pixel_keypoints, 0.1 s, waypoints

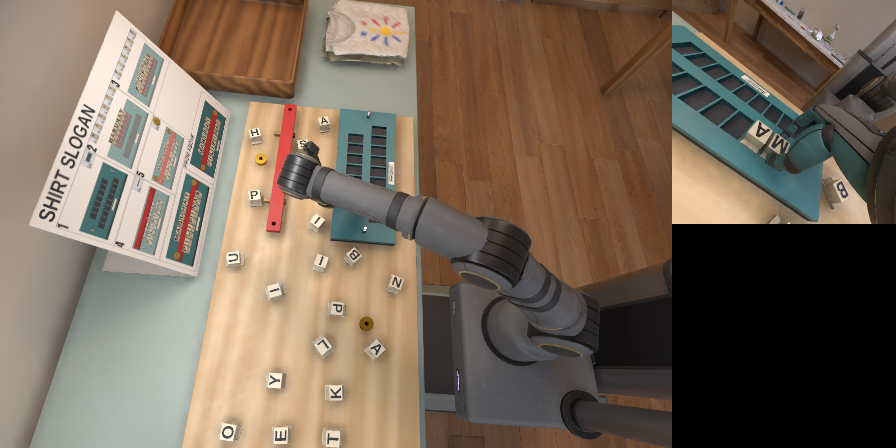R 38 -48 772, -5 18 98, 100 9 3, 13, tips 14 21 104, 13 56 105, 6 37 54. Base. Camera 739, 7 -37 -93

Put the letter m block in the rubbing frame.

R523442494508464495526466495t500497500i500503500m500500500 B500501500
